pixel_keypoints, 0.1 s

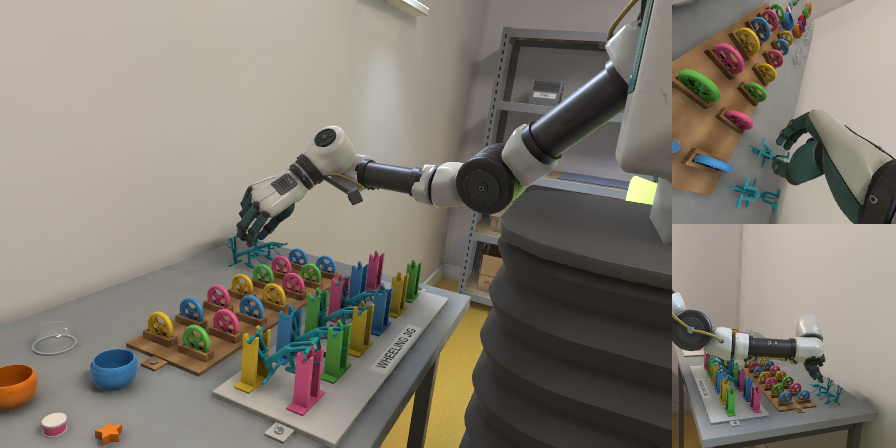R -154 23 970, -50 71 50, -57 16 -80, 21, tips 15 29 124, 23 65 125, 6 65 125, -9 40 66, -21 39 60. Base. Camera 359, 10 -96 -26

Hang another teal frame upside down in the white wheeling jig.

R441468511421533506409538513t500504500i500496500m500496500r500500500l500501500 B500500500
